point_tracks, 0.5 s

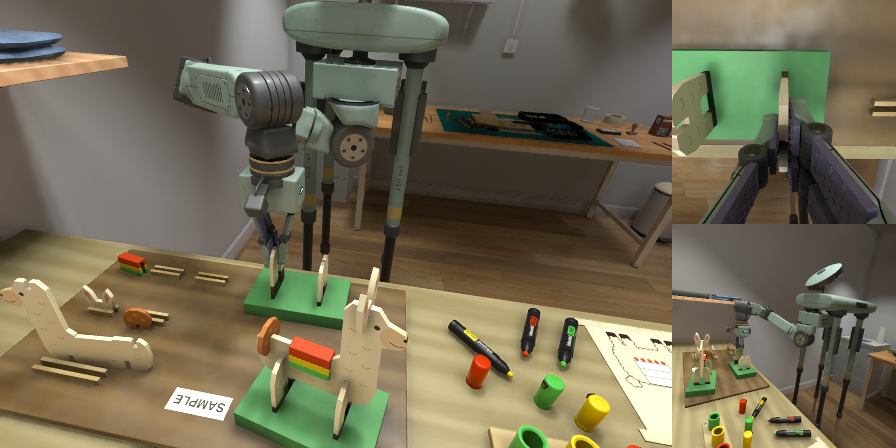R -98 49 569, -5 86 52, -99 -13 12, 5. Base. Camera 1251, 5 -86 -51
0: (272.6, 186.6, 0.507)
1: (283.2, 253.1, 0.567)
2: (268.6, 251.1, 0.570)
base: (0.000, 0.000, 0.000)

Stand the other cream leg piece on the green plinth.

0: (272.7, 191.7, 0.511)
1: (281.8, 257.1, 0.572)
2: (270.3, 255.5, 0.574)
